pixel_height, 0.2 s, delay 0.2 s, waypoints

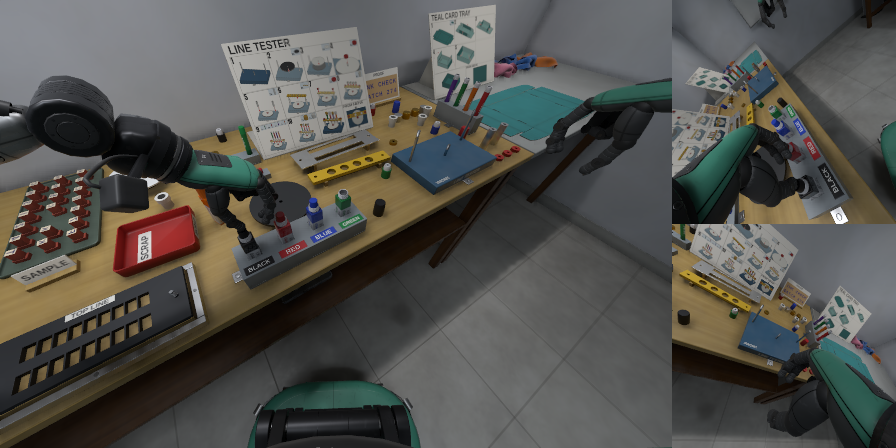R 410 226 336, 0 100 0, -23 0 97, 47, tips 15 16 125, 24 77 125, 6 78 125, -9 41 66, -21 39 60. L -143 295 247, -1 100 -1, -85 -2 -53, 26, tips 15 -27 124, 24 -68 125, 7 -68 125, -10 -41 66, -22 -39 59. Base. Camera 427, 0 78 63, 100 -1 0

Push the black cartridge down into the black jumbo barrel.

R570154200500500500499t500500500i500500500m500499500r500500500l500500499 L243202173500500498508t500504500i500498500m500497500r500500500l500500499 B500500499
